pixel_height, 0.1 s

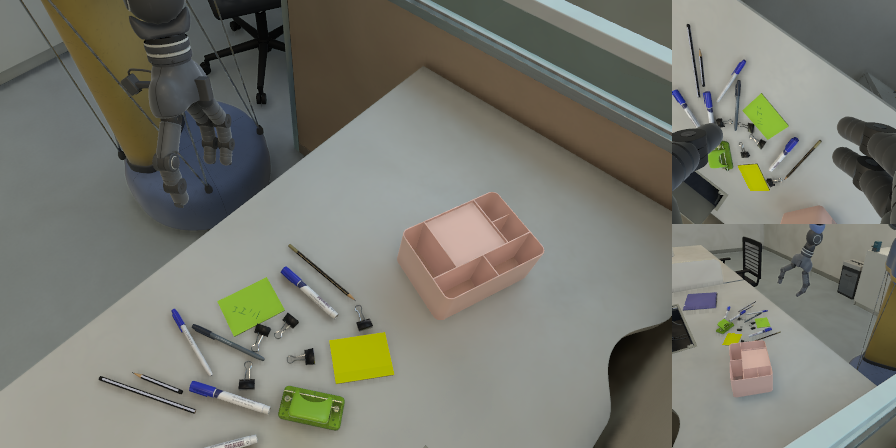R -211 603 487, 7 93 -36, 26 33 91, 102, tips 0 -67 177, 15 57 178, -15 57 178. Camera 817, 1 84 54, 100 -1 0

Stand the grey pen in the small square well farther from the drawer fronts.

R202206190483503494482t500509500i500488498m500488498
